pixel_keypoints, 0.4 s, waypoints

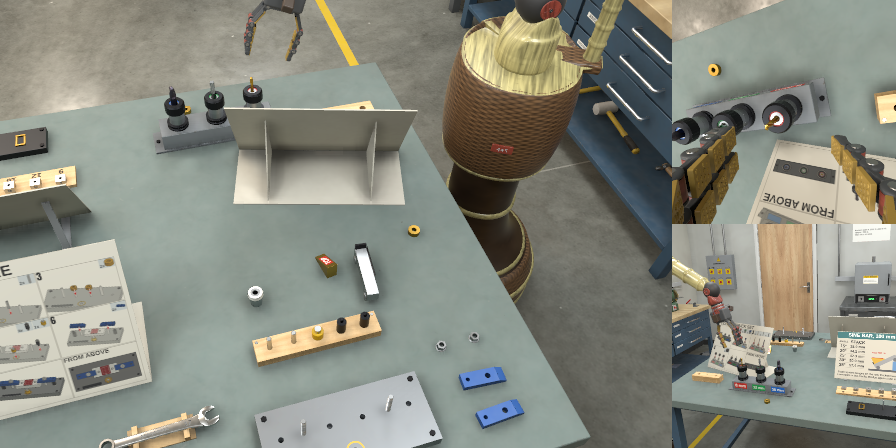R -164 -427 1535, -32 66 68, 94 13 32, 90. Base. Camera 1146, 4 -64 -76

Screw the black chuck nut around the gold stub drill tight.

R456166497419226489460236502 B500500500
